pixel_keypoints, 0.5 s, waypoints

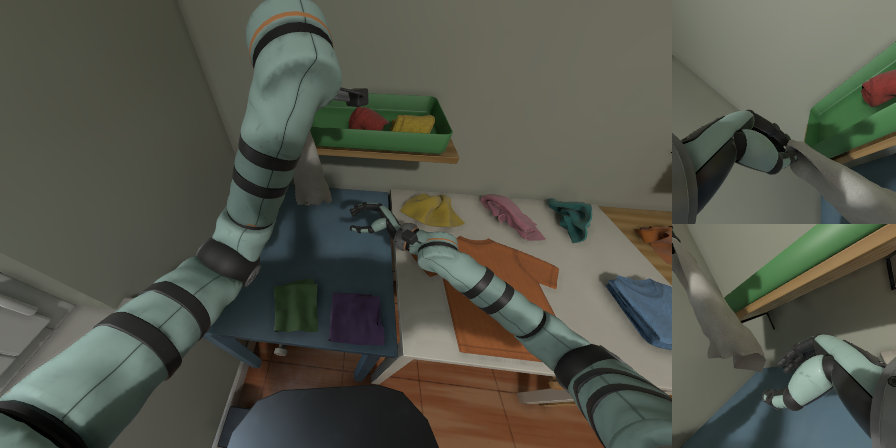R 46 -11 556, -95 10 29, 7 -85 53, 35, tips 13 15 104, 18 63 105, 3 64 105. L -78 -202 398, -15 23 96, 27 94 -19, 0, tips 14 -35 103, 19 -47 105, 4 -46 104. Base. Head -3 41. Camera 1354, 1 -65 -76

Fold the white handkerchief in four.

R558490580511494524513472523t500501500i500501500m500500500 L451185421456313444452294446t500486494i499510496m499503499 B500500500
